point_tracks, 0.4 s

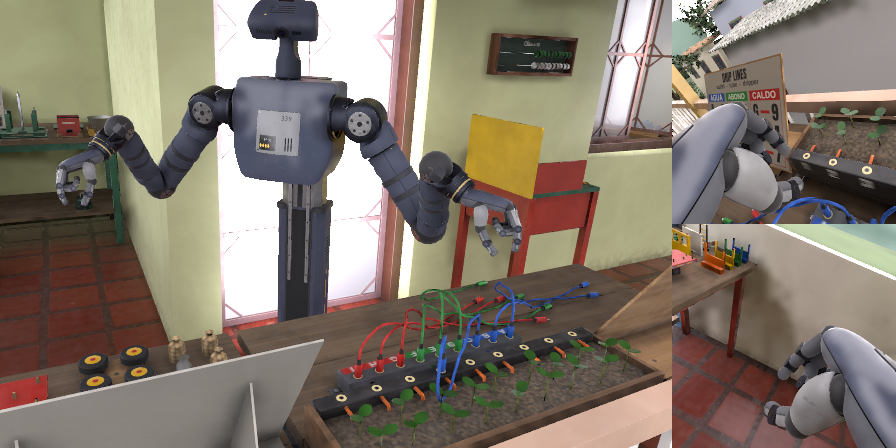R -645 -60 1320, 1 100 -7, -83 -3 -56, 15, tips 15 25 124, 15 68 126, 6 43 74, -10 40 66, -21 39 59. L 343 48 1093, 20 98 -6, -90 20 37, 15, tips 15 -26 124, 16 -68 126, 7 -44 74, -10 -40 66, -21 -40 59. Base. Camera 611, 4 -95 -32
0: (75.0, 150.9, 1.329)
1: (81.7, 199.3, 1.330)
2: (65.9, 198.5, 1.310)
3: (0.015, 0.025, 0.124)
4: (0.015, 0.068, 0.126)
5: (0.006, 0.043, 0.074)
6: (-0.010, 0.040, 0.066)
7: (-0.021, 0.039, 0.059)
10: (490.1, 189.3, 1.100)
11: (493.9, 248.1, 1.100)
12: (511.4, 244.9, 1.087)
13: (0.015, -0.026, 0.124)
14: (0.016, -0.068, 0.126)
15: (0.007, -0.044, 0.074)
16: (-0.010, -0.040, 0.066)
17: (-0.021, -0.040, 0.059)
base: (0.000, 0.000, 0.000)

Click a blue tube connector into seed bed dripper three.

0: (75.1, 151.0, 1.329)
1: (81.6, 199.4, 1.330)
2: (66.0, 198.6, 1.310)
6: (-0.010, 0.041, 0.065)
10: (515.6, 183.6, 1.149)
11: (521.3, 238.5, 1.166)
12: (537.7, 235.6, 1.147)
14: (0.015, -0.068, 0.126)
15: (0.007, -0.044, 0.075)
